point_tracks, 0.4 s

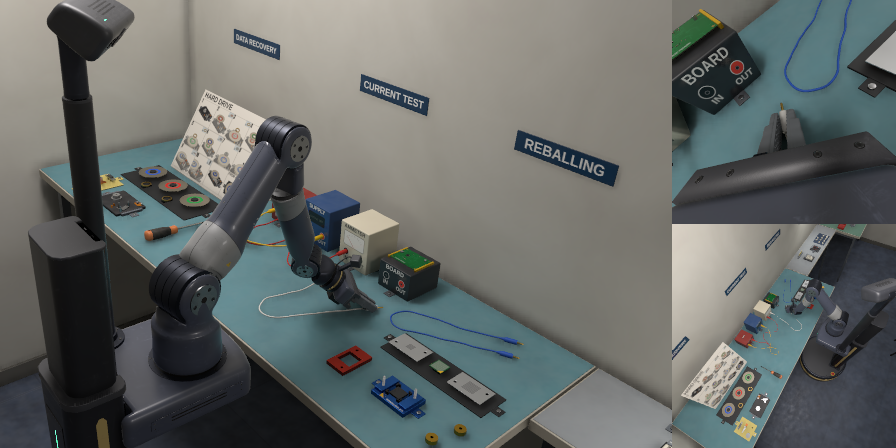R 89 207 1795, 72 54 44, 18 47 -86, 10. Base. Camera 1018, 6 -89 -46
0: (336.0, 280.5, 1.742)
1: (368.3, 300.7, 1.808)
2: (371.0, 307.4, 1.782)
base: (0.000, 0.000, 0.000)

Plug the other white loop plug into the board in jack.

0: (337.0, 267.2, 1.728)
1: (369.5, 288.4, 1.792)
2: (371.8, 292.6, 1.775)
